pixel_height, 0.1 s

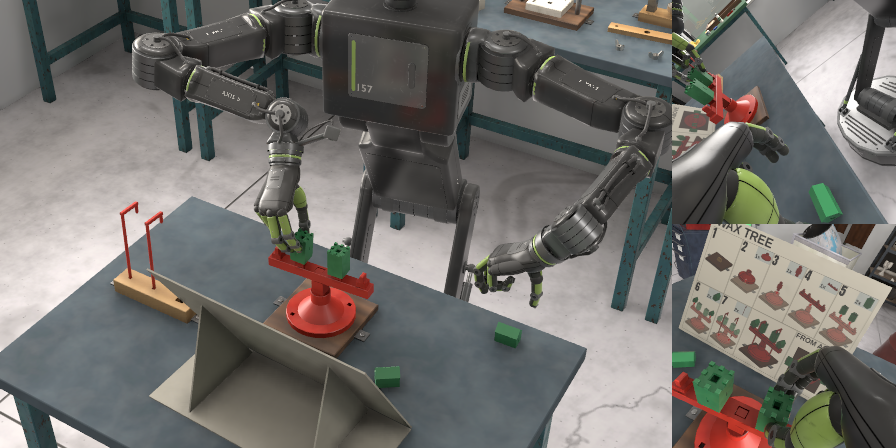R -76 1150 1440, 29 94 -17, -47 -2 -88, 25, tips 15 25 124, 23 65 125, 6 65 126, -10 43 56, -22 42 51. L 301 1210 1363, 1 100 1, 86 -1 -50, 75, tips 15 -2 124, 24 -92 126, 6 -92 125, -10 -40 66, -21 -39 59. Base. Camera 1327, 0 61 79, 100 1 0

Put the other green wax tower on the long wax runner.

R298241173500500500485t501520495i499491497m499490496r500500500l500500500 L509291117500500500501t500500500i500499500m500501500r500500500l500500500 B500500500
